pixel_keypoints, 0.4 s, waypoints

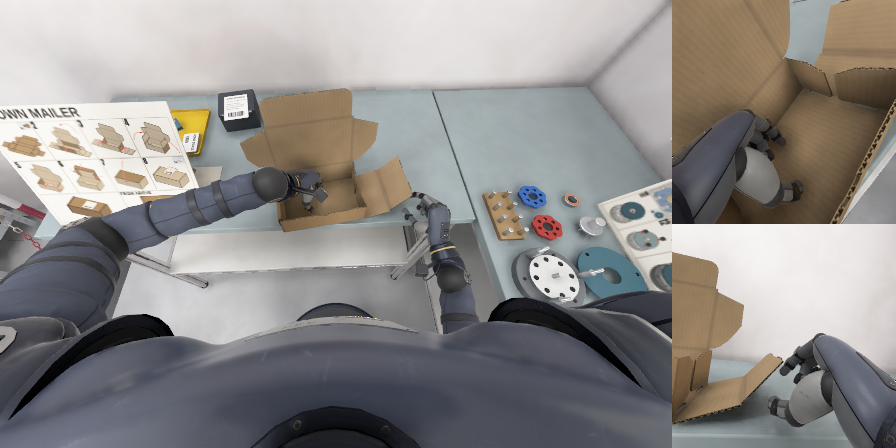R 203 -55 642, -46 -50 74, 27 -87 -41, 18, tips 15 23 124, 15 70 126, 6 44 74, -9 40 65, -21 40 59. L -60 -73 684, 13 47 87, -33 85 -41, 33, tips 15 -14 124, 15 -80 126, 6 -43 74, -10 -40 66, -21 -39 60. Base. Head -2 64. Camera 1450, 0 -44 -90

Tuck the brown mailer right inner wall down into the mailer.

R601497538564474524572452521t500497500i500504499m500500500r500500501l500500500 L469430523474482514482455523t502515501i500499500m500500500r500500500l500500500 B500500500
